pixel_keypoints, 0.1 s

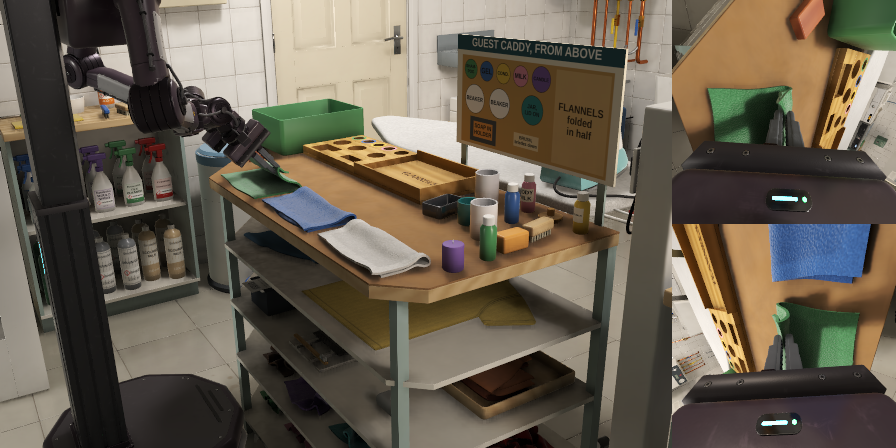R -158 -143 1776, 62 57 54, -62 77 -10, 4. L -239 -194 1928, 62 57 54, 62 -77 10, 4. Base. Camera 528, -4 -94 -34

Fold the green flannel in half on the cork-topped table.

R397380498435415498431423499 L375361499411394499407402500 B500500500
